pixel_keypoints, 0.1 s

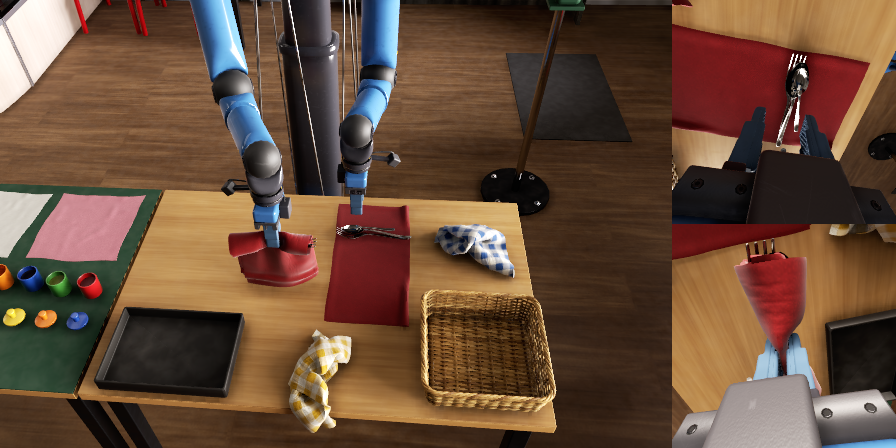R -140 33 1314, 3 72 69, -10 69 -72, 11. L 53 -53 1471, 3 70 72, 10 -72 69, 40. Base. Camera 1156, -3 -70 -72

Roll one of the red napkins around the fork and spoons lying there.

R432457511438516501436527503 L520413500 B500500500
